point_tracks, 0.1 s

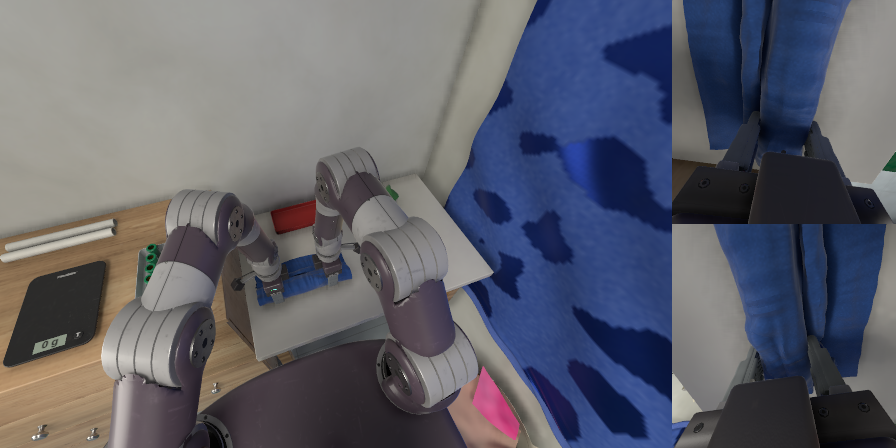R -20 159 892, 1 62 78, -33 -74 59, 53. L -179 202 856, 0 61 79, 32 75 -57, 53. Base. Head -20 52. Camera 825, 0 -61 -79
0: (327.5, 252.7, 0.798)
1: (332.3, 282.9, 0.871)
2: (325.1, 263.6, 0.914)
10: (268.8, 270.9, 0.761)
11: (278.6, 300.3, 0.836)
12: (273.8, 279.2, 0.877)
base: (0.000, 0.000, 0.000)
head: (-0.350, 0.908)

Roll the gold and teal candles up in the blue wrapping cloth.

0: (328.1, 253.6, 0.797)
1: (332.6, 283.4, 0.871)
2: (325.7, 264.7, 0.912)
10: (269.2, 272.1, 0.761)
11: (278.9, 301.1, 0.836)
12: (274.3, 280.5, 0.876)
